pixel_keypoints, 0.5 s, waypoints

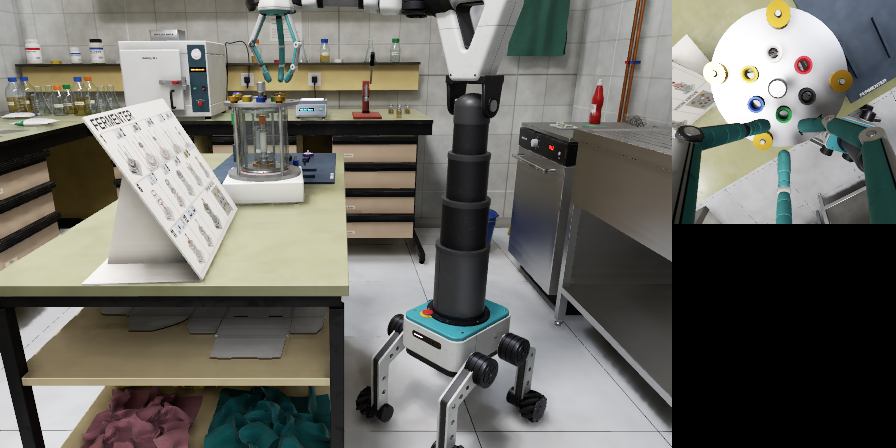R -141 -360 1235, 1 95 30, 90 -13 42, 36, tips 0 -24 200, 21 12 199, -21 12 200. Base. Camera 1157, 0 -95 -30

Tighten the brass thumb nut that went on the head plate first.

R441212573437286563449284580i500500500m500500500 B500500500
